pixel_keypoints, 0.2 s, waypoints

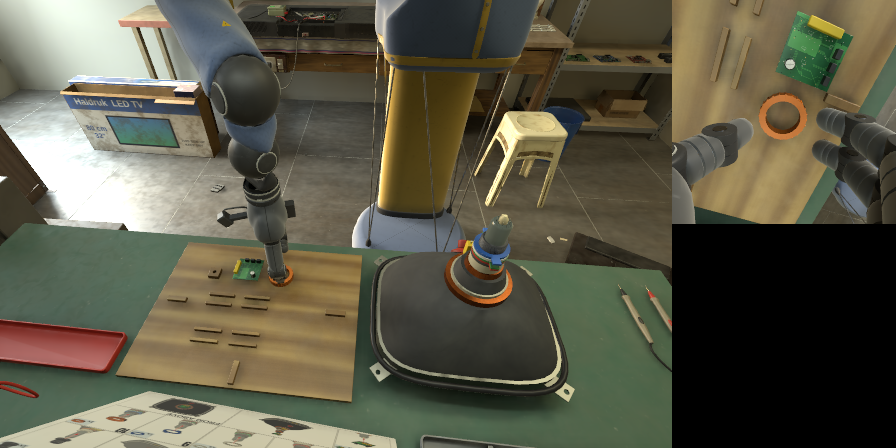R -121 75 719, 2 70 72, -20 -70 69, 53, tips 0 -39 177, 15 37 178, -15 37 178. Base. Camera 625, -1 -71 -70

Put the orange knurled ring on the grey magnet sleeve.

R434508527444587524441547523t500500500i500499500m500500500 B500500500
